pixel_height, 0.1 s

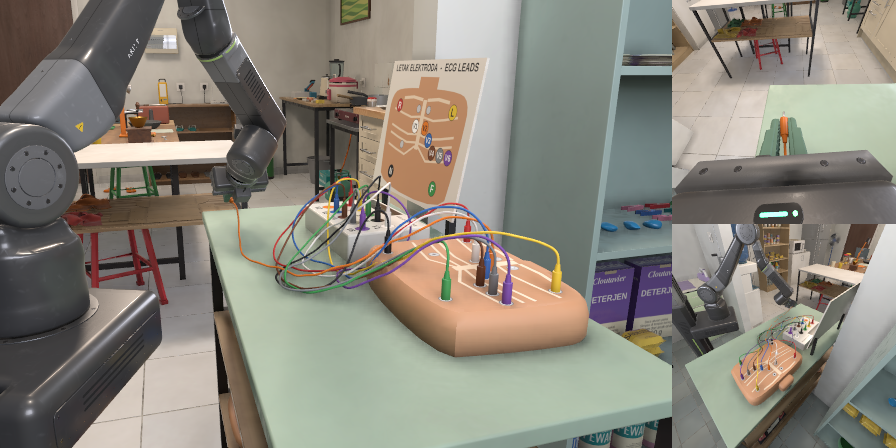R -232 271 1227, -33 54 77, 92 0 40, 11. Camera 342, 0 26 96, 100 0 0

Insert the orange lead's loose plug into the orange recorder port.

R234179111489488495489
